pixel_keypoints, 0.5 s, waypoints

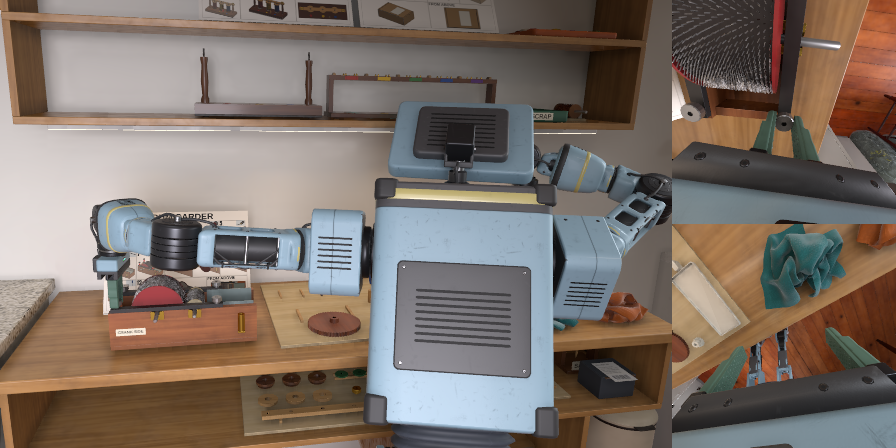R 486 30 1505, -2 97 24, 99 5 -9, 110. L -537 188 1384, -3 97 24, 8 24 -97, 22. Base. Camera 654, 2 -97 -24

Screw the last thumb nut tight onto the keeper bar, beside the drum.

R685449500 L278543500277613511286612488 B500500500
